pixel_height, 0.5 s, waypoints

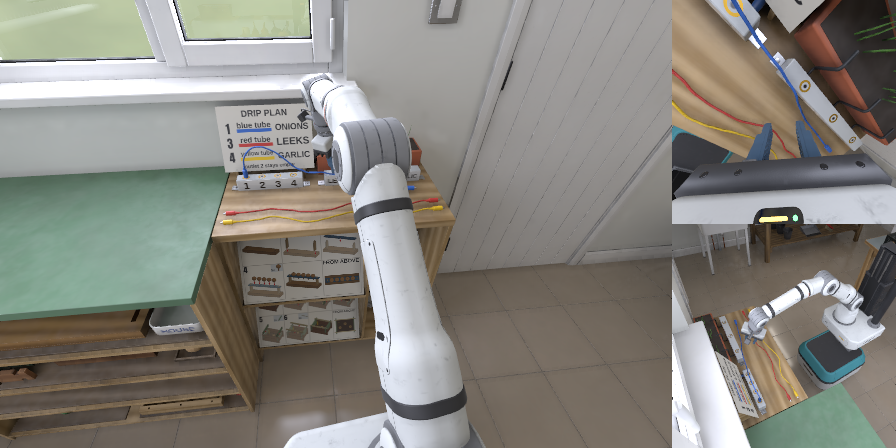R 8 455 772, 22 96 16, 54 -25 80, 33. Camera 566, 0 66 75, 100 0 0

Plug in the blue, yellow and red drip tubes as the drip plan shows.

R385166087462458457500
